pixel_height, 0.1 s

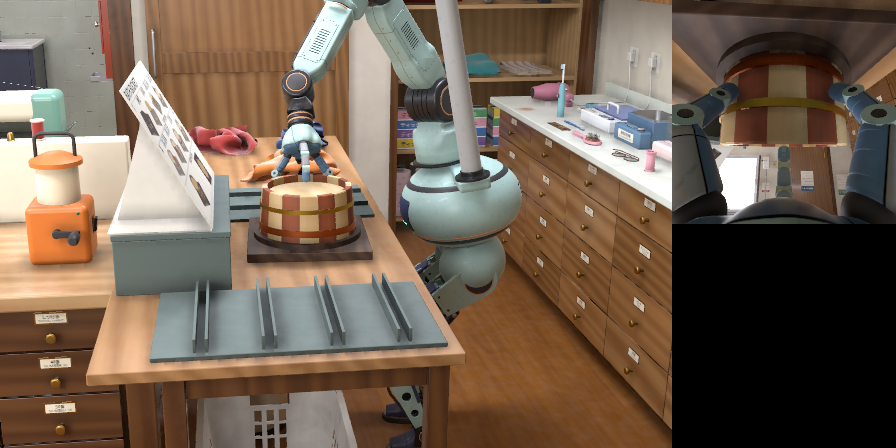R -71 528 1951, 7 78 -62, 91 -31 -29, 110, tips 0 -63 147, 54 31 147, -55 31 147. Base. Camera 633, 0 30 95, 100 0 0

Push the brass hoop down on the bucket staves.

R303186106500500500501t500499500i500500500m500500500 B500500500
